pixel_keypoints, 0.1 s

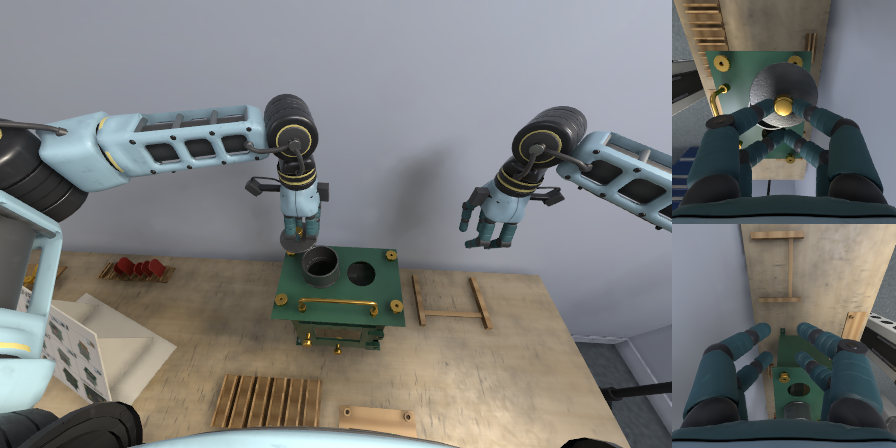R 291 23 500, 0 64 77, -6 77 -64, 26, tips 19 -21 131, 19 21 131, -19 21 131, -19 -21 131. L -61 13 493, 0 64 77, 7 -77 64, 14, tips 19 14 130, 19 -16 130, -19 -5 127, -19 5 127. Base. Camera 785, 0 -64 -77

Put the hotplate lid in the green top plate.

R668450503633499506641529498t500499500i500501500m500500500r500500500 L462440503469501494467513511t500482492i500531482m500519488r500481488 B489468501
